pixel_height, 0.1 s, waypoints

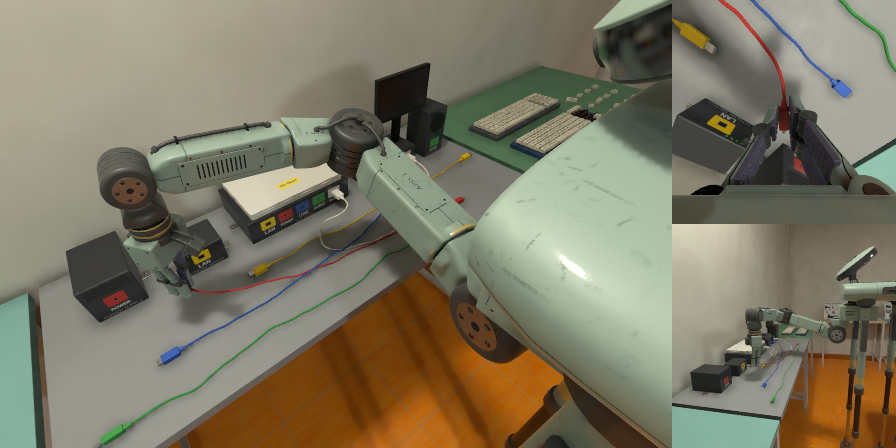R -322 503 402, -5 100 1, -27 0 -96, 12. Base. Camera 591, -4 67 74, 100 6 0

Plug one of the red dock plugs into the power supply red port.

R171286088500511500488 B500500500
